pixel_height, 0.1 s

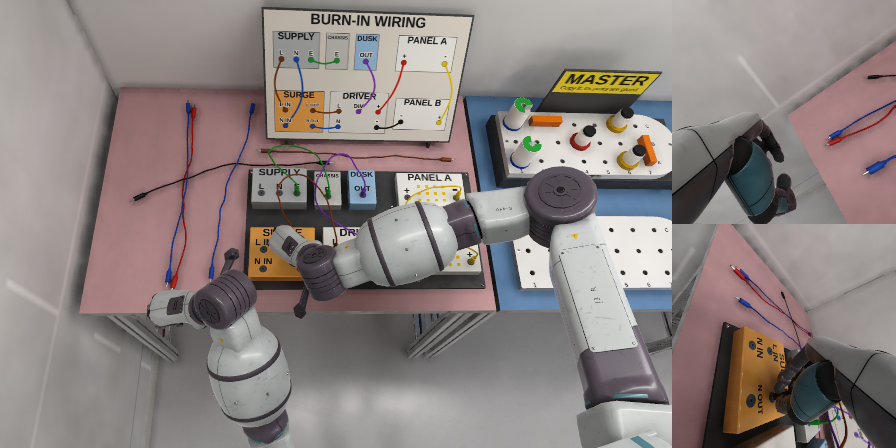R -3 1134 456, 27 89 38, -81 0 59, 1, tips 22 48 152, 34 69 154, 8 69 153. L -246 1100 268, 0 100 -1, 100 0 1, 10, tips 24 -37 134, 26 -80 135, 9 -55 93. Base. Camera 1201, 7 91 41, 100 -7 0

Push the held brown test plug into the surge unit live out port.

R299247056500500500499t501513496i498492497m500495497 L183318101t500500500i500500500m500500499 B500500500
